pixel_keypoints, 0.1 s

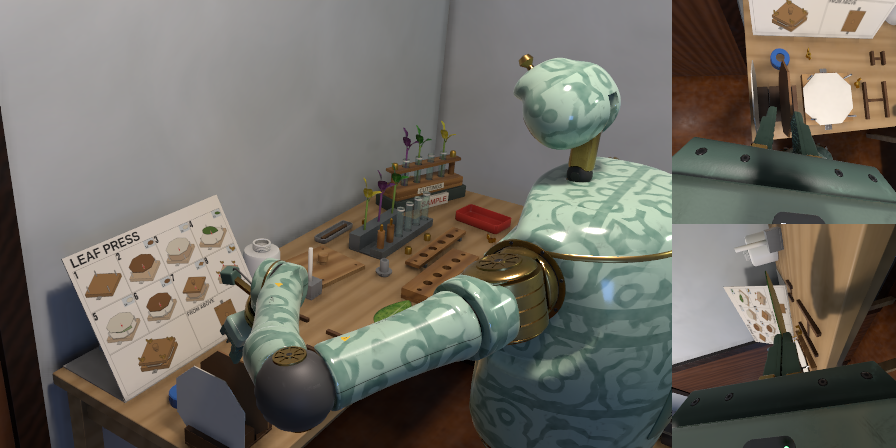R 156 206 1638, -97 2 25, 11 92 37, 0. L -156 216 1273, -35 59 73, 77 -26 58, 22. Base. Camera 1759, 4 -91 -42

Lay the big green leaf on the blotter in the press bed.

R608636476552634478552642476 L418634495406688490387704487 B500500500
